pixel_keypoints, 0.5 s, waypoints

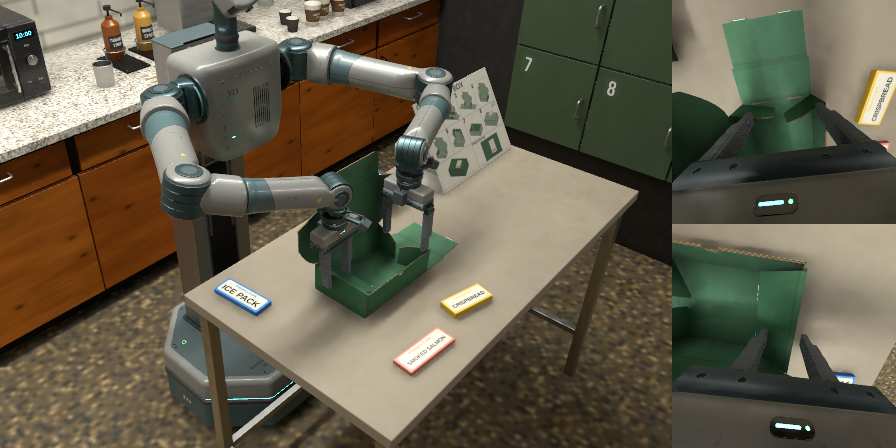R 2 131 1714, 2 80 60, -67 46 -58, 60. L 186 35 1819, 0 83 56, 74 38 -56, 116. Base. Camera 1155, 1 -82 -57

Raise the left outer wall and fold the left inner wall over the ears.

R497539507504586502488604508 L569469506588542506546508508 B500500501
